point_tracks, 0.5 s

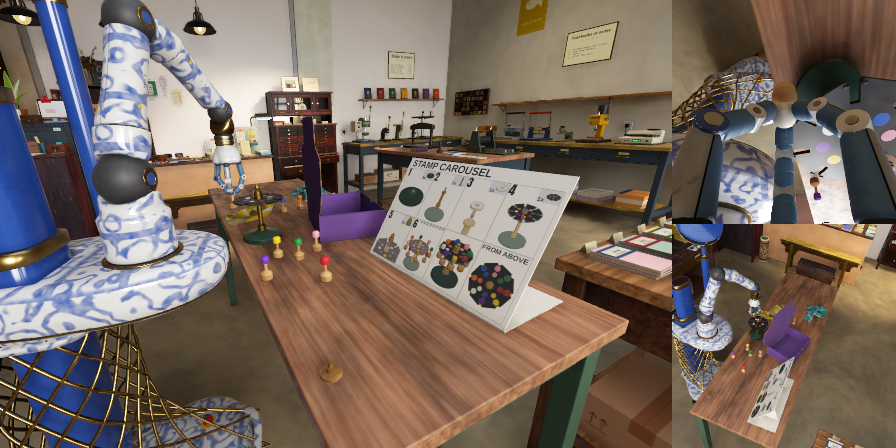R -354 -113 1040, 3 95 32, 95 6 -29, 16, tips 0 -16 146, 14 8 146, -13 8 146. Base. Camera 1191, -4 -95 -32
0: (225.2, 153.2, 1.002)
1: (225.8, 189.3, 1.045)
2: (234.9, 189.6, 1.035)
3: (0.000, -0.016, 0.146)
4: (0.014, 0.008, 0.146)
5: (-0.013, 0.008, 0.146)
base: (0.000, 0.000, 0.000)

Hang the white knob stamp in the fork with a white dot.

0: (232.1, 153.7, 0.995)
1: (234.3, 190.1, 1.036)
2: (239.7, 190.3, 1.030)
3: (0.000, -0.009, 0.143)
4: (0.004, 0.002, 0.141)
5: (-0.003, 0.004, 0.141)
